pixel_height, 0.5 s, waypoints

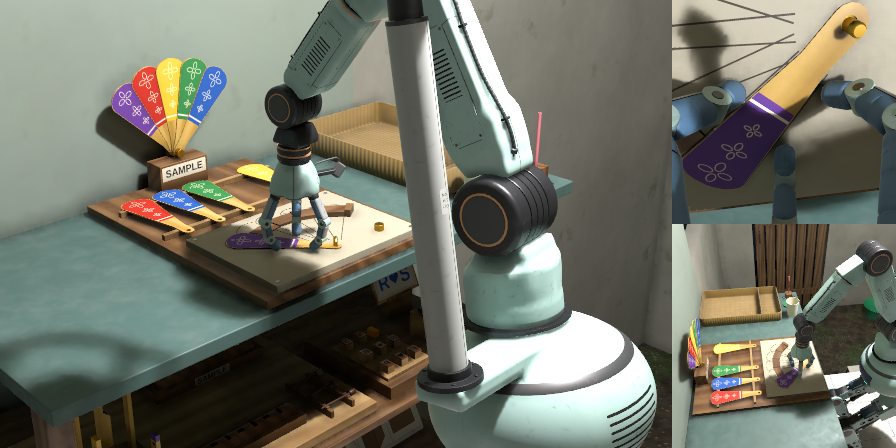R -79 721 1584, -1 100 0, 0 0 -100, 61, tips 0 -39 146, 33 19 146, -33 20 147. Base. Camera 773, 0 40 92, 100 1 0

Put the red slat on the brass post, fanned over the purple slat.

R261218076500518499501t500500500i500500500m499500500 B500500500
